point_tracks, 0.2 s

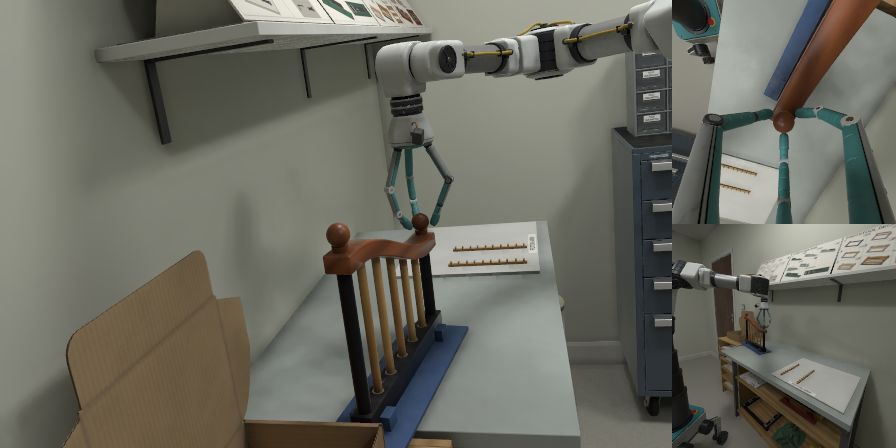R 160 -7 1196, 14 96 25, -89 2 46, 40, tips 0 -26 199, 23 13 199, -23 13 199. Base. Camera 560, -14 -96 -25
0: (411.7, 157.5, 1.167)
1: (433.9, 218.9, 1.183)
2: (404.2, 219.5, 1.210)
3: (0.000, -0.026, 0.199)
4: (0.023, 0.013, 0.199)
5: (-0.023, 0.013, 0.199)
base: (0.000, 0.000, 0.000)

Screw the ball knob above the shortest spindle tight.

0: (411.8, 157.5, 1.166)
1: (433.5, 216.0, 1.202)
2: (404.7, 222.3, 1.190)
3: (0.000, -0.025, 0.199)
